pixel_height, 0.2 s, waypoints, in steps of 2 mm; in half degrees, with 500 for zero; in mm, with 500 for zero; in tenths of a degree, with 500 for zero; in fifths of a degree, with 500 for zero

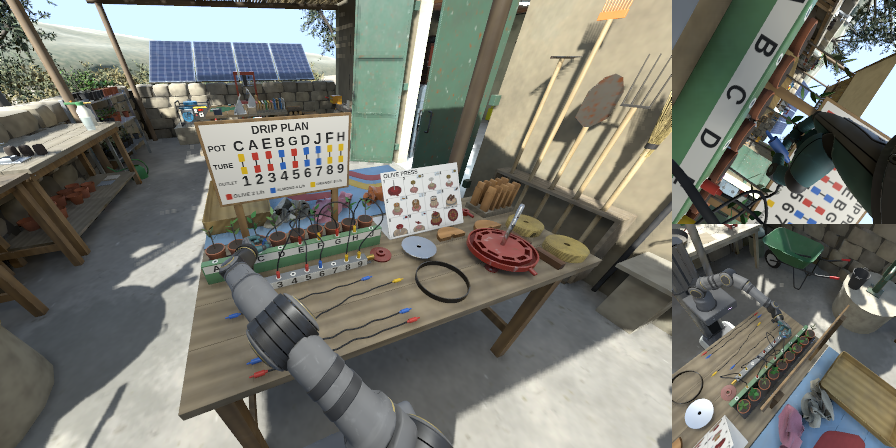R -240 510 646, 57 28 77, -80 -5 60, 1, tips 17 28 90, 16 47 92, 6 37 53. Base. Head -20 34. Camera 1514, 0 57 82, 100 0 0

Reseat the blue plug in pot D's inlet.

R267243491500496493499t501514493i503485489m500500500 B500500500
